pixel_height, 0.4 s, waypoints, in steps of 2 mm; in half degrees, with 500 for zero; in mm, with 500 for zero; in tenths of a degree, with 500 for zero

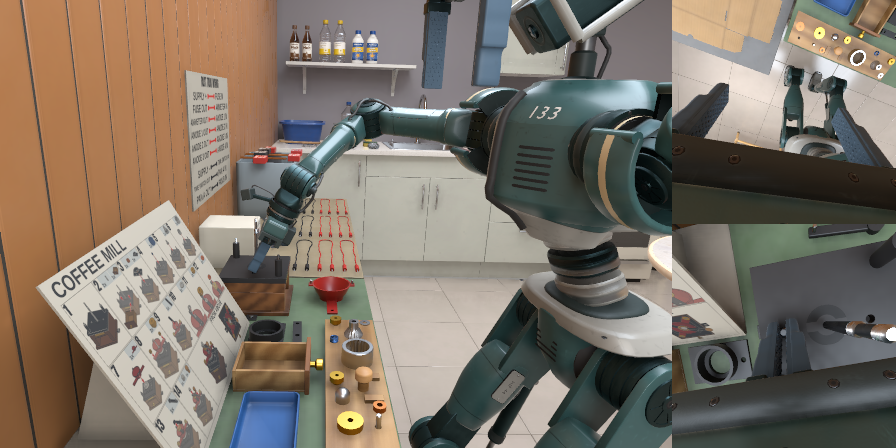R -169 357 945, -45 89 -4, -8 0 100, 7. L 112 -25 451, 0 100 0, -16 0 99, 110. Base. Camera 1224, 1 26 96, 100 -3 0

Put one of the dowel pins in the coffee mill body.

R254266431500500500494 L455074624
